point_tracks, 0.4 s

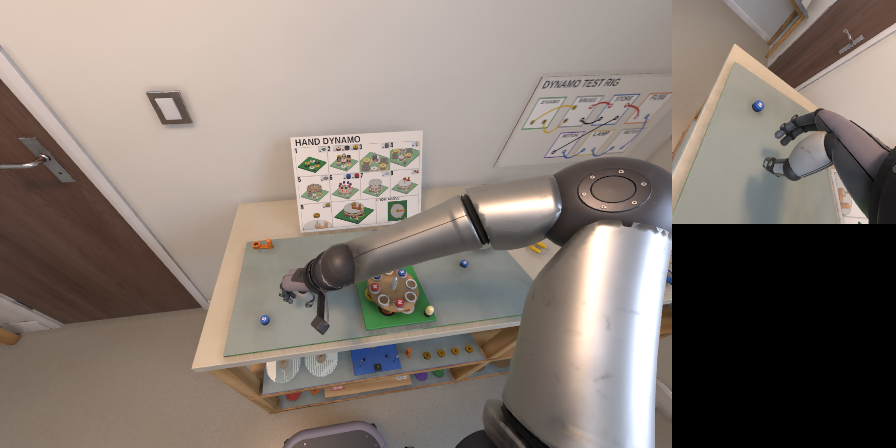R -83 174 508, 1 71 71, -92 -27 28, 28, tips 12 19 104, 20 60 105, 6 60 105, -8 34 55. Base. Camera 544, 0 -72 -69
0: (290.5, 270.1, 0.424)
1: (307.8, 303.6, 0.501)
2: (289.4, 295.9, 0.515)
3: (0.012, 0.019, 0.104)
4: (0.020, 0.060, 0.105)
5: (0.006, 0.060, 0.105)
6: (-0.008, 0.034, 0.055)
base: (0.000, 0.000, 0.000)

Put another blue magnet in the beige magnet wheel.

0: (248.7, 284.8, 0.427)
1: (272.3, 315.7, 0.505)
2: (253.2, 310.2, 0.514)
3: (0.013, 0.019, 0.104)
5: (0.006, 0.059, 0.105)
